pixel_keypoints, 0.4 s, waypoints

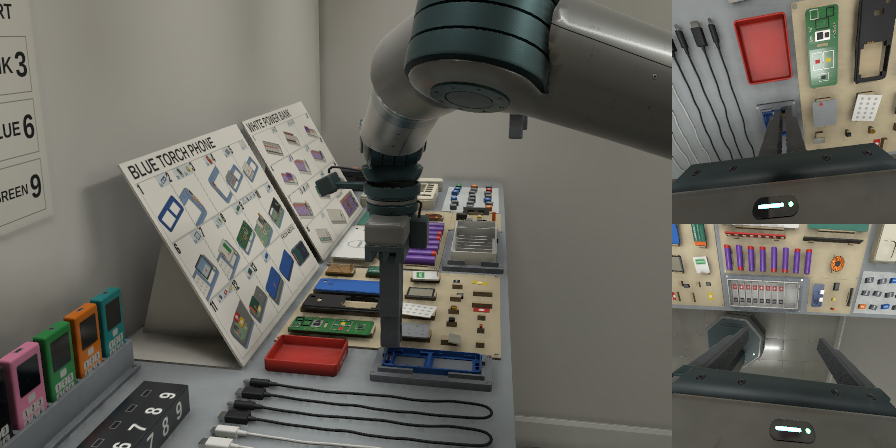R 357 -188 1389, 1 97 25, 31 -25 92, 128. L 72 143 921, 1 97 25, 21 -25 94, 8. Base. Camera 412, -1 -97 -26

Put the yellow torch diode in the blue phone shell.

R683262500 L554538502555663504551678499 B500500500
